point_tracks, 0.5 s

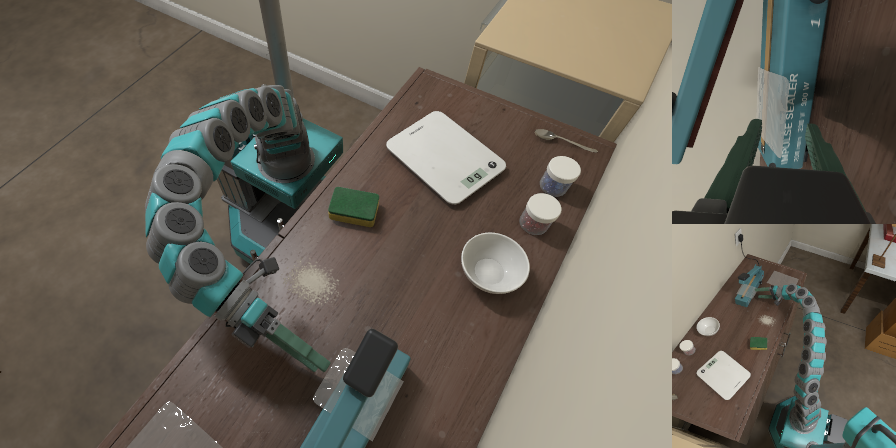R -31 219 696, 79 61 7, -31 29 90, 44. Camera 1574, -4 -52 -85
0: (254.4, 316.4, 0.687)
1: (321.2, 361.8, 0.667)
2: (310.0, 362.3, 0.725)

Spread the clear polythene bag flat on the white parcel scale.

0: (267.5, 325.6, 0.682)
1: (335.5, 371.1, 0.658)
2: (324.2, 371.5, 0.716)
